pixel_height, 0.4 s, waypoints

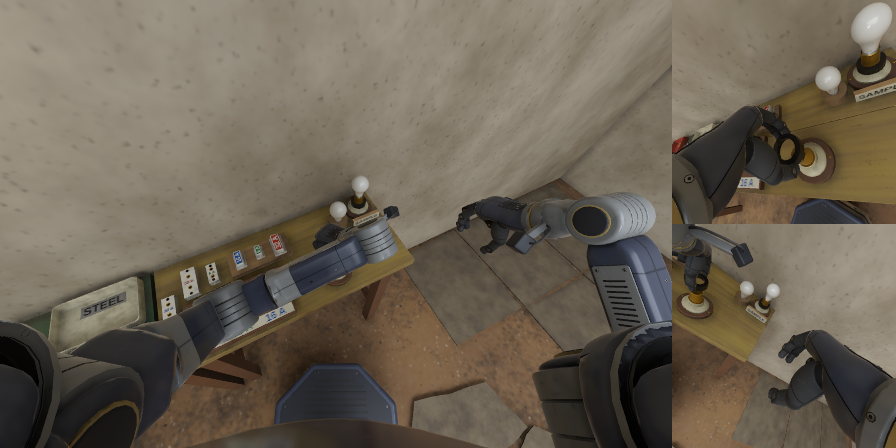R 308 495 304, 0 100 0, -42 0 91, 50, tips 15 14 124, 24 79 125, 6 79 126, -10 40 66, -21 39 60. L -3 615 333, 0 100 0, 73 1 -68, 45, tips 15 -15 124, 24 -74 126, 7 -75 125, -10 -41 57, -22 -41 52. Base. Head 0 55. Camera 737, 0 83 57, 100 0 0

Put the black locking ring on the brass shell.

R473236243500500500499t500500500i500500500m500500500r500501499l501500499 L335255100500477500485t501483498i499509498m500510497r500498499l500499499 B500500500 E501500
